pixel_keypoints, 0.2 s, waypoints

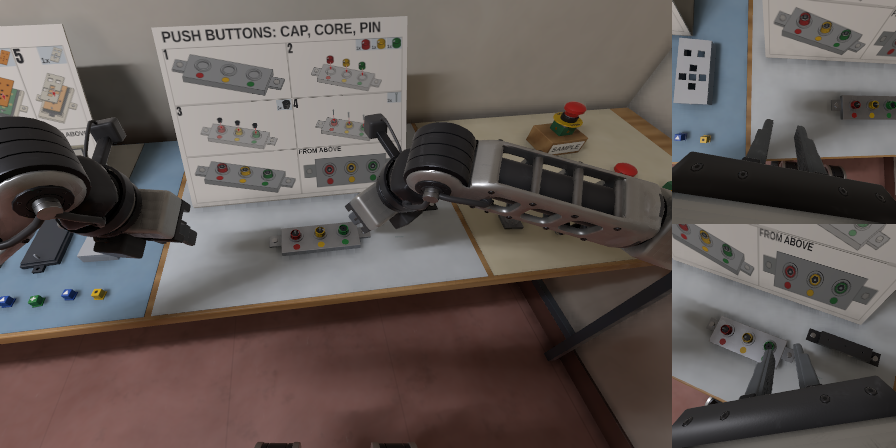R 47 -21 511, -28 20 94, 76 -55 34, 27. L -226 17 437, 3 28 96, 100 6 -5, 31. Base. Head 0 50. Camera 446, 0 -64 -77

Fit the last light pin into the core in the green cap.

R567433508525493500542466504 L278475500 B500500500
